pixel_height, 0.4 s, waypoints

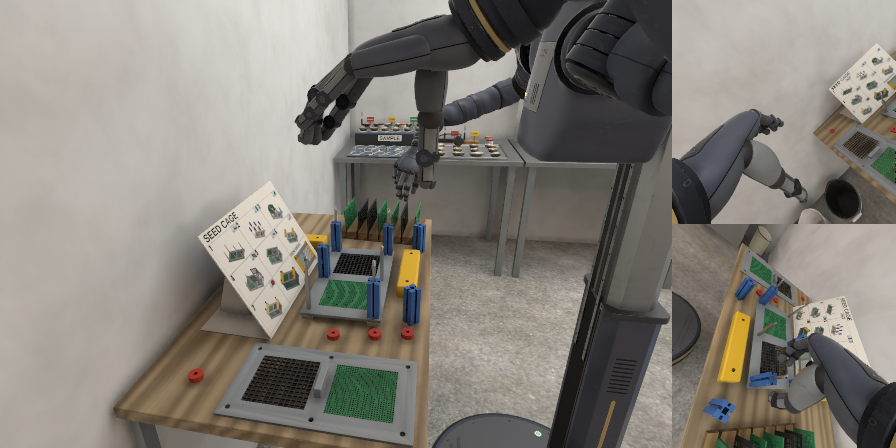R 207 420 1192, -12 99 9, -61 0 -79, 49, tips 15 15 125, 24 78 125, 6 79 126, -10 41 65, -21 39 60. L 32 96 395, -26 95 15, 83 30 -47, 96, tips 15 12 123, 21 -106 124, 4 -106 125, -13 -107 122, -28 -104 102. Base. Camera 647, -1 40 92, 100 3 0

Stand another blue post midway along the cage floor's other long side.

R419207161502509502499t500499500i500500500r500500500l501500500 L372151551500500500500 B500500500
